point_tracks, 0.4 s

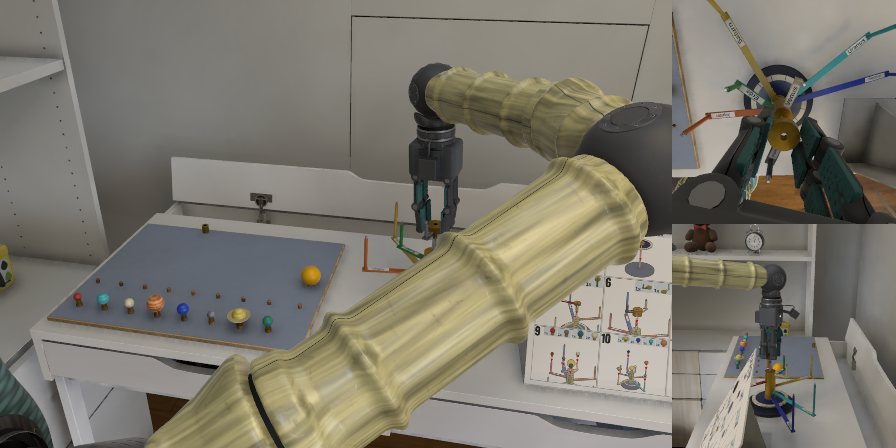R 177 -8 1054, 7 90 43, 89 14 -43, 31. Camera 669, 0 -89 -46
0: (434.9, 154.7, 1.002)
1: (421.0, 216.7, 1.065)
2: (448.5, 220.5, 1.043)

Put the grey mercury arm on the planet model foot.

0: (433.1, 162.6, 1.009)
1: (427.9, 225.2, 1.064)
2: (438.6, 226.7, 1.056)
